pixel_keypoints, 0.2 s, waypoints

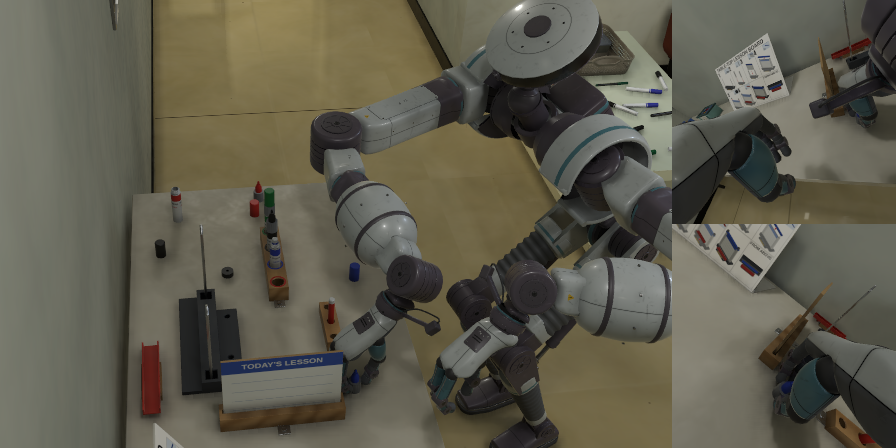R 39 312 1793, -4 78 62, -94 18 -28, 21, tips 21 37 153, 33 78 154, 9 79 154. L 221 311 1640, -4 78 62, 80 -35 49, 31, tips 21 -33 153, 34 -84 155, 9 -84 154. Base. Camera 1384, 4 -78 -62

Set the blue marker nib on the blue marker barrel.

R522666500527727499511733500t500502500i500496500m500498500 L627683500630741501608761499t500500500i500500500m500500500 B500500500
